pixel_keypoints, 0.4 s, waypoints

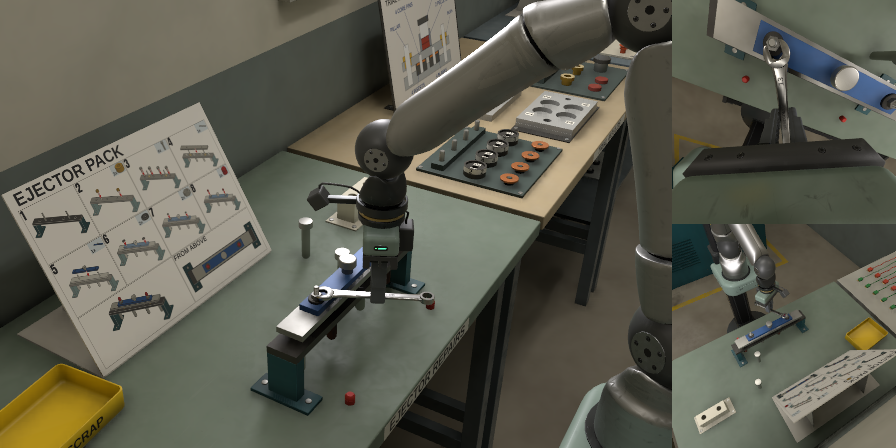R 60 96 1145, -1 86 51, 5 -50 86, 13. Camera 795, 1 -86 -50

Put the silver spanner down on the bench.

R554489502550602506549591497
